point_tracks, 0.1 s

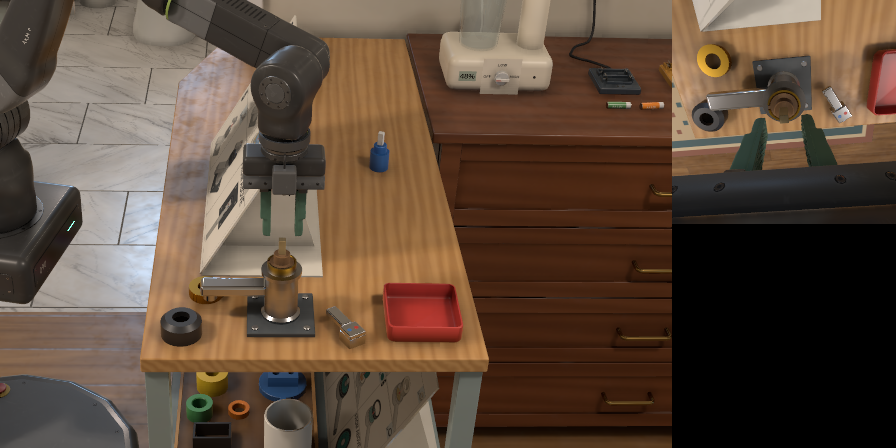R -76 2 1587, -4 84 54, 100 1 7, 34. Base. Camera 1031, 5 -84 -54
0: (283.3, 150.4, 1.522)
1: (262.7, 224.3, 1.585)
2: (300.6, 224.6, 1.589)
base: (0.000, 0.000, 0.000)

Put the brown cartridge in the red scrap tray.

0: (283.6, 152.7, 1.518)
1: (264.0, 224.6, 1.586)
2: (299.1, 225.0, 1.589)
